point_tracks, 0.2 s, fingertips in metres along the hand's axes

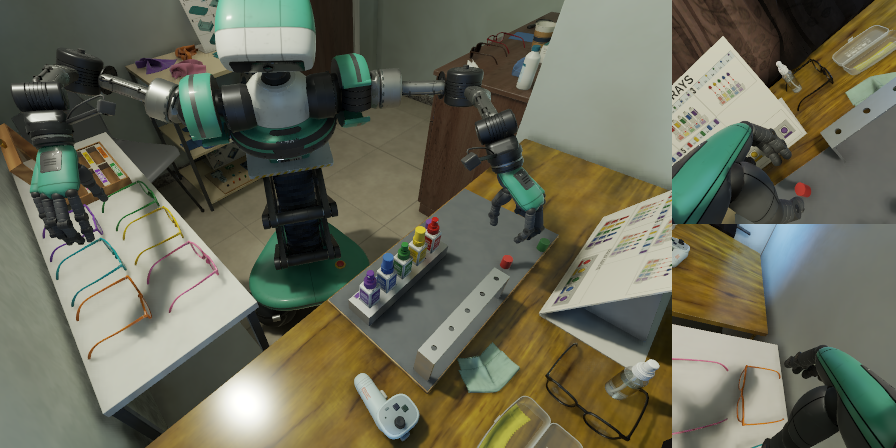R -471 -16 662, 5 71 70, 21 68 -70, 96, tips 15 -12 123, 21 106 124, 4 106 125, -13 107 122, -28 104 102. L 376 10 745, 2 72 70, -64 -53 56, 46, tips 15 -16 125, 24 -77 125, 6 -77 125, -10 -41 65, -22 -40 59. Base. Camera 706, -5 -71 -70
0: (54.4, 163.3, 0.578)
1: (101.7, 196.0, 0.703)
2: (84.3, 235.6, 0.622)
3 thumb: (0.015, -0.012, 0.123)
4 index: (0.021, 0.106, 0.124)
5 middle: (0.004, 0.106, 0.125)
6 ring: (-0.013, 0.107, 0.122)
7 little: (-0.028, 0.104, 0.102)
10: (527.0, 183.7, 0.662)
11: (493.1, 219.5, 0.764)
12: (520.8, 235.6, 0.727)
13 thumb: (0.015, -0.016, 0.125)
14 index: (0.024, -0.077, 0.125)
15 middle: (0.006, -0.077, 0.125)
16 ring: (-0.010, -0.041, 0.065)
17 little: (-0.022, -0.040, 0.059)
base: (0.000, 0.000, 0.000)

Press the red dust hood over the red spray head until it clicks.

0: (54.4, 163.5, 0.578)
1: (101.7, 196.1, 0.703)
2: (84.2, 235.8, 0.622)
10: (531.4, 200.3, 0.699)
11: (499.3, 231.9, 0.802)
12: (525.8, 247.5, 0.765)
